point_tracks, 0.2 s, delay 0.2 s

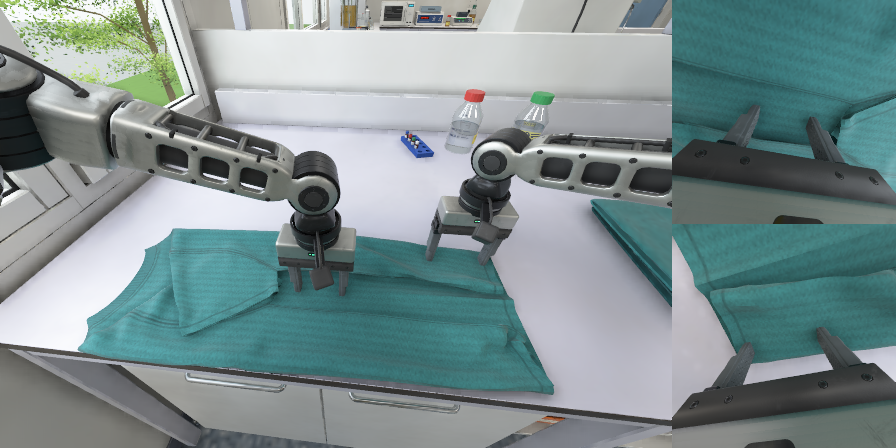R 231 61 505, 0 75 66, -99 -7 8, 88. L -27 107 457, 0 75 66, -99 -7 8, 66. Base. Head 6 41. Camera 396, 0 -75 -66
0: (477.6, 204.5, 0.427)
1: (484.8, 256.9, 0.501)
2: (426.6, 252.4, 0.510)
10: (315.9, 234.8, 0.378)
11: (294.8, 282.5, 0.460)
12: (344.0, 286.8, 0.454)
base: (0.000, 0.000, 0.000)
head: (0.099, 0.721)

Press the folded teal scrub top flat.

0: (474.2, 200.2, 0.439)
1: (481.6, 251.9, 0.514)
2: (424.9, 247.5, 0.523)
10: (316.0, 235.6, 0.379)
11: (294.9, 283.1, 0.462)
12: (344.0, 287.4, 0.455)
